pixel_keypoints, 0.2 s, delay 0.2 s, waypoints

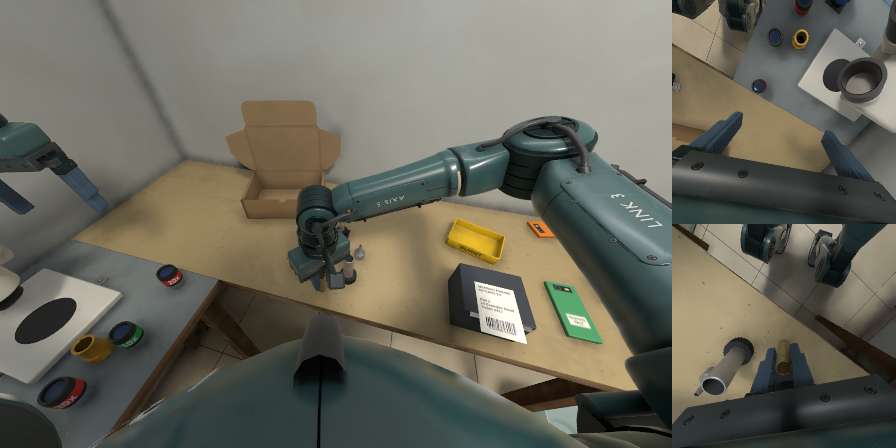R -31 126 495, -1 71 71, -83 39 -40, 19. L -449 -32 363, 0 70 72, -100 3 -3, 110. Base. Head -3 46. Camera 480, 0 -70 -72

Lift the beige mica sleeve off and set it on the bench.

R483533501494575505476592496 B500500500 E504499
